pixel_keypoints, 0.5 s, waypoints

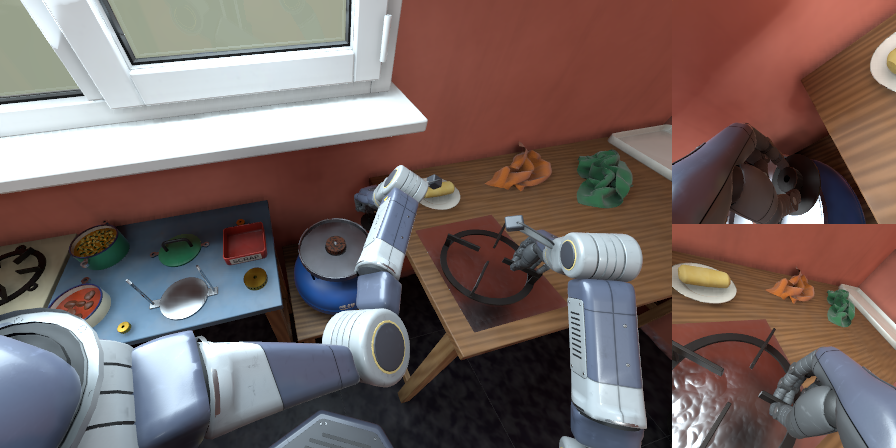R 402 89 617, -8 59 80, 59 -62 52, 0, tips 18 40 124, 21 54 122, 8 55 119, -12 60 122, -23 45 102. L 105 -18 771, 0 66 75, 37 70 -61, 13, tips 15 -28 124, 15 -67 125, 6 -45 63, -10 -42 56, -22 -42 51. Base. Head 13 49. Camera 636, 0 -66 -75

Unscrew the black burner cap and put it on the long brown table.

R718513498678563499680554499t505532483i499484492m496487492r500500500l500501501 L564434514556487517557480508t502484496i502515495m500500500r500500500l500500500
